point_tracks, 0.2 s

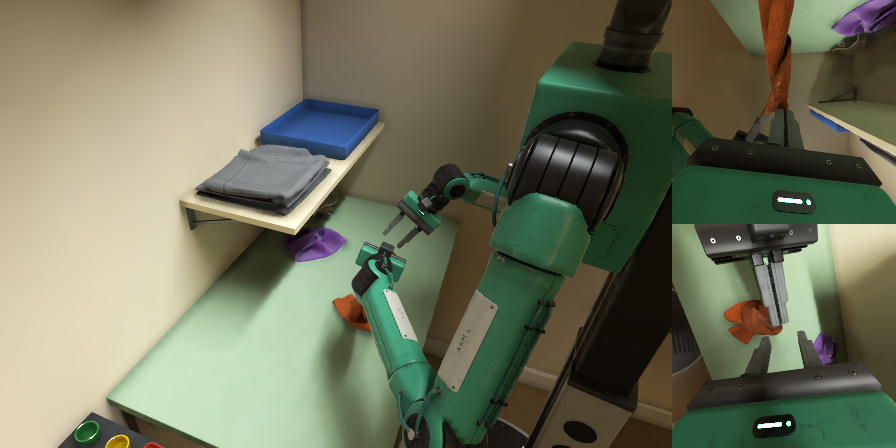R 156 35 1169, -63 67 39, -73 -68 0, 40. L 134 64 1147, 26 -29 92, -90 -41 13, 3. Base. Camera 953, 2 -83 -56
0: (424.9, 205.2, 1.122)
1: (401.4, 243.9, 1.169)
2: (385.0, 228.6, 1.169)
10: (378.2, 264.6, 1.037)
11: (382.1, 245.4, 1.149)
12: (390.1, 249.0, 1.146)
base: (0.000, 0.000, 0.000)

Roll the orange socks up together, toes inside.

0: (431.8, 197.5, 1.116)
1: (408.2, 236.7, 1.164)
2: (391.5, 221.6, 1.163)
10: (378.0, 263.3, 1.031)
11: (381.7, 244.3, 1.143)
12: (390.3, 248.2, 1.140)
